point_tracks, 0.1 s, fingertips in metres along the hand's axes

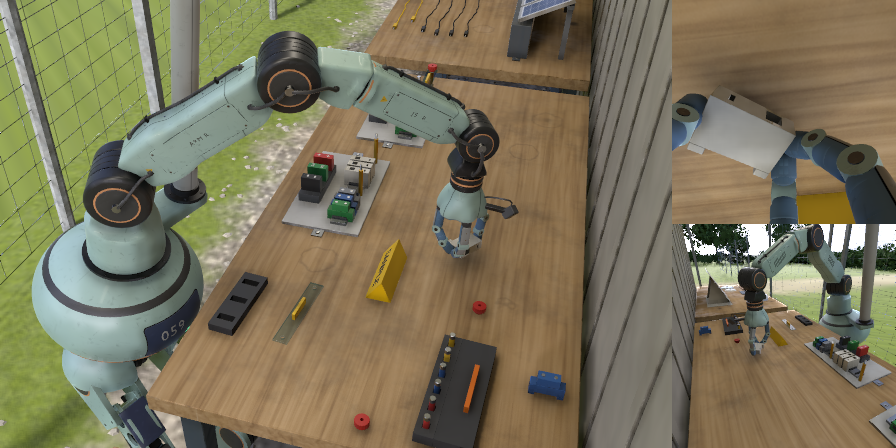R 232 48 1421, -4 81 59, -79 33 -51, 36, tips 0 -63 146, 7 4 146, -7 4 146. Base. Camera 935, 0 -80 -60
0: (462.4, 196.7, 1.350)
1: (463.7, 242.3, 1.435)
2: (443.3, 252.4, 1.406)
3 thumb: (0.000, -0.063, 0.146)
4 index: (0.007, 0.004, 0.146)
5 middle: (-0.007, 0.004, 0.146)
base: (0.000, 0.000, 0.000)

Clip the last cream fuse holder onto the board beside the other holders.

0: (460.4, 198.1, 1.347)
1: (459.7, 245.5, 1.427)
2: (443.5, 252.2, 1.408)
3 thumb: (0.000, -0.049, 0.147)
4 index: (0.002, -0.005, 0.142)
5 middle: (-0.002, -0.004, 0.142)
